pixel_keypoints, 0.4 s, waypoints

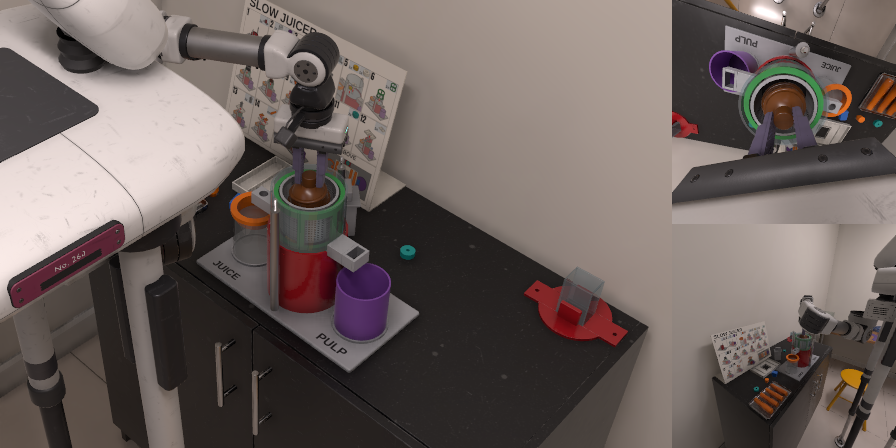R -43 -77 1615, -4 75 66, -97 -19 15, 25. Base. Camera 1267, 5 -75 -66

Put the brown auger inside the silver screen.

R475350506484441506462435505 B500500500
